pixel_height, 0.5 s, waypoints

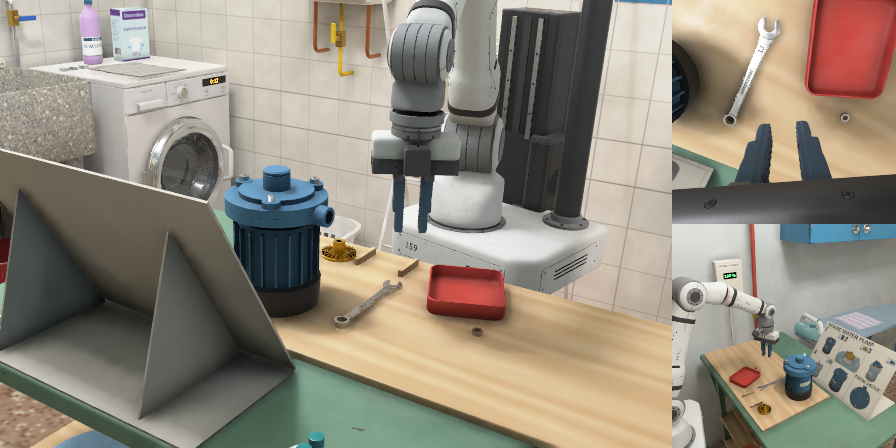R 110 340 922, 1 100 0, 100 -1 -1, 21. Base. Camera 493, 1 35 94, 100 -3 0

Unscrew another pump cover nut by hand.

R367179201500636501500
